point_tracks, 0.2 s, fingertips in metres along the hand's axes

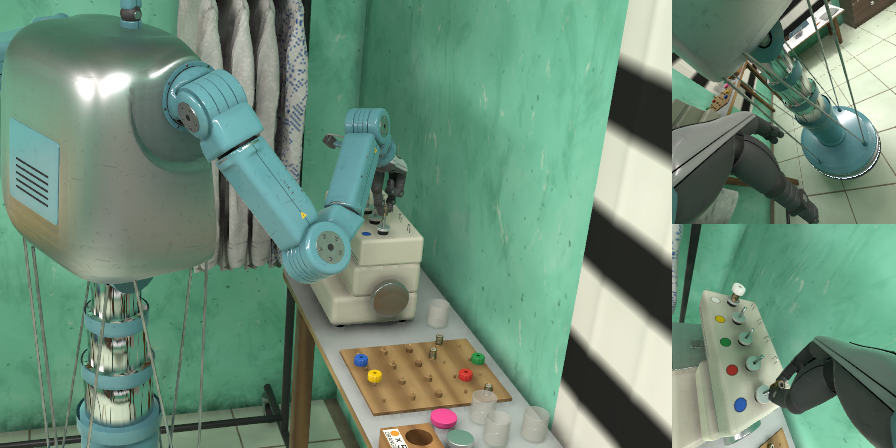R 99 -33 1952, -6 92 40, 63 -27 73, 2, tips 16 34 124, 16 58 126, 7 45 63. L -516 34 2173, -13 88 45, -61 -43 67, 96, tips 15 12 123, 21 -106 124, 4 -106 125. Base. Camera 1752, 6 -92 -40
0: (389.8, 149.5, 1.905)
1: (381.5, 207.7, 1.944)
2: (388.0, 204.9, 1.960)
3 thumb: (0.016, 0.034, 0.124)
4 index: (0.016, 0.058, 0.126)
5 middle: (0.007, 0.045, 0.063)
10: (104.2, 189.6, 2.119)
11: (91.4, 226.8, 2.212)
12: (114.9, 249.7, 2.134)
13 thumb: (0.015, 0.012, 0.123)
14 index: (0.021, -0.106, 0.124)
15 middle: (0.004, -0.106, 0.125)
base: (0.000, 0.000, 0.000)

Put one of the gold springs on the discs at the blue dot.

0: (389.9, 149.7, 1.905)
1: (381.8, 207.8, 1.945)
2: (387.7, 205.2, 1.960)
3 thumb: (0.017, 0.045, 0.121)
4 index: (0.018, 0.047, 0.121)
5 middle: (0.007, 0.045, 0.062)
10: (104.2, 189.7, 2.119)
11: (91.4, 226.9, 2.212)
12: (115.0, 249.8, 2.135)
